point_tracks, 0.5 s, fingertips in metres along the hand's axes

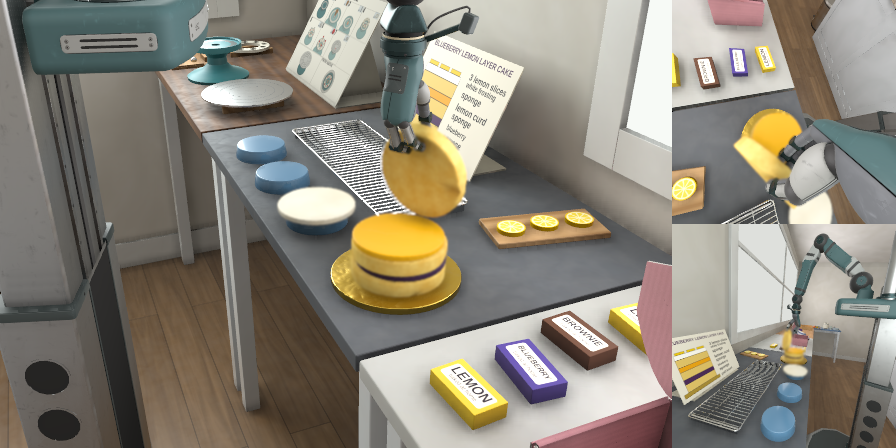R 128 -133 1087, 36 48 80, -47 83 -29, 17, tips 15 28 125, 21 60 126, 4 60 126. Camera 1469, -1 -89 -46
0: (395.9, 85.4, 0.992)
1: (424.2, 126.0, 1.093)
2: (413.8, 145.2, 1.082)
3 thumb: (0.015, 0.028, 0.125)
4 index: (0.021, 0.060, 0.126)
5 middle: (0.004, 0.060, 0.126)

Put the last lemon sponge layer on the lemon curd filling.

0: (378.6, 110.9, 0.972)
1: (408.8, 150.6, 1.072)
2: (398.9, 168.8, 1.062)
3 thumb: (0.015, 0.030, 0.124)
4 index: (0.021, 0.059, 0.125)
5 middle: (0.005, 0.059, 0.125)
